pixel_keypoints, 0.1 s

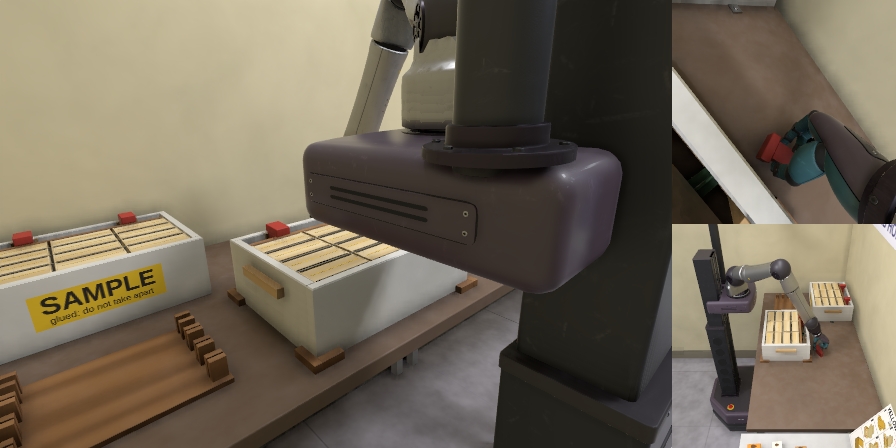R -12 47 965, 22 96 19, -82 7 57, 14, tips 15 26 125, 15 67 126, 6 43 74, -10 40 66, -21 39 60. Base. Camera 1145, -5 -95 -31

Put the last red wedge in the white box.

R484455499498524503491523495t500509497i501490497m500500497r500500497l500500498 B500500500
